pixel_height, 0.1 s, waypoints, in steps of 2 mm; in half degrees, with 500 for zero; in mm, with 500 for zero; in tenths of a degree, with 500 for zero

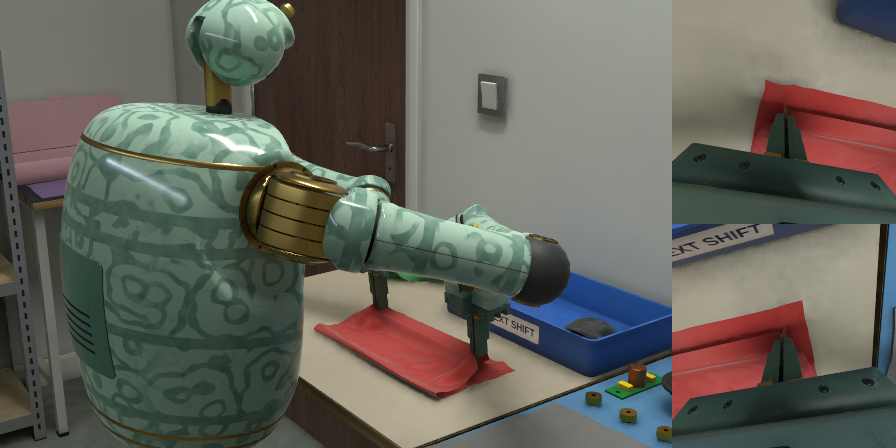R 230 647 1443, 7 100 6, 57 1 -82, 2. L 73 647 1666, 10 99 6, 57 -1 -82, 2. Base. Camera 1491, -1 28 96, 100 2 0

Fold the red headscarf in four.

R481354414499500501499 L382307415499499501501 B500500500
